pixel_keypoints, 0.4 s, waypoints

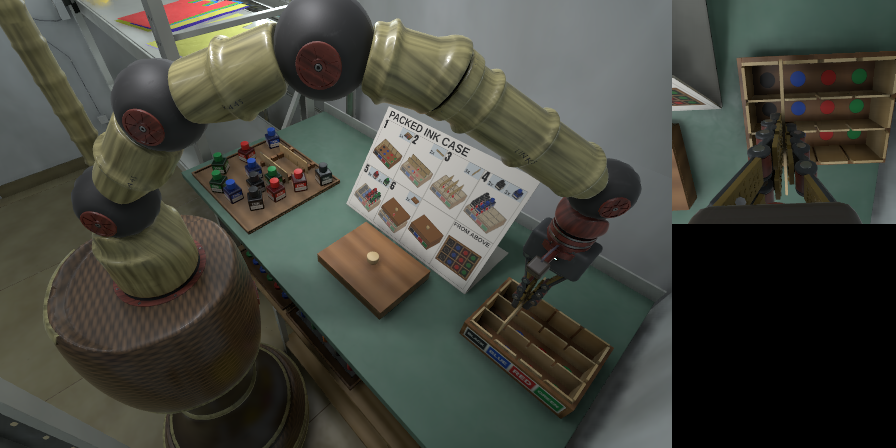R 369 145 677, 2 70 72, 65 54 -54, 2. Base. Camera 715, -2 -70 -72

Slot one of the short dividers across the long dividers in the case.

R706569513680615516687623521
